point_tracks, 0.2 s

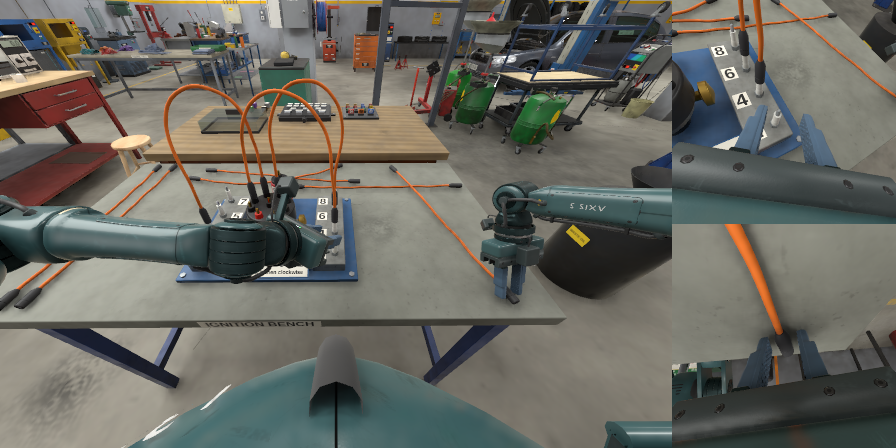R 386 148 501, 11 97 23, 97 -15 17, 32. L -20 23 457, 48 -3 88, 81 39 -43, 40. Base. Head 0 43. Camera 465, 0 -73 -68
0: (511.3, 238.0, 0.474)
1: (497.6, 291.4, 0.497)
2: (517.0, 286.7, 0.506)
10: (285.9, 239.8, 0.352)
11: (337.2, 240.4, 0.444)
12: (313.9, 228.3, 0.470)
base: (0.000, 0.000, 0.000)
head: (0.001, 0.750)

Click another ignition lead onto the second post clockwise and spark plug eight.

0: (511.1, 238.3, 0.474)
1: (503.3, 290.2, 0.500)
2: (510.8, 288.4, 0.504)
10: (286.0, 239.7, 0.352)
11: (337.3, 240.4, 0.445)
12: (314.0, 228.2, 0.470)
head: (-0.001, 0.750)
